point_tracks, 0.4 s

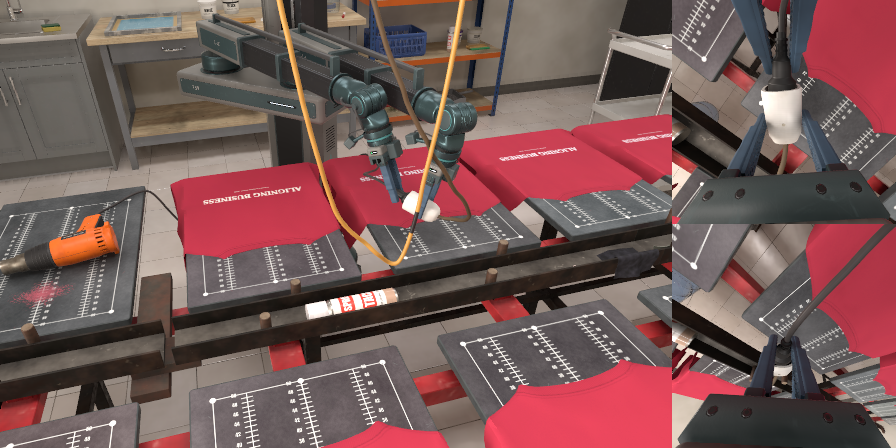R 150 -70 1209, 32 88 35, 54 -47 70, 19. L 211 -39 1180, -16 75 64, 52 -48 71, 49. Camera 741, -2 -83 -55
0: (382.3, 148.2, 1.168)
1: (392.7, 197.6, 1.196)
2: (399.9, 190.8, 1.223)
10: (438.3, 164.8, 1.104)
11: (428.9, 200.0, 1.205)
12: (417.5, 213.3, 1.156)

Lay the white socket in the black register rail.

0: (378.0, 147.1, 1.173)
1: (390.7, 194.6, 1.206)
2: (394.4, 191.1, 1.220)
10: (442.2, 165.9, 1.101)
11: (432.8, 202.8, 1.196)
12: (423.3, 214.2, 1.155)
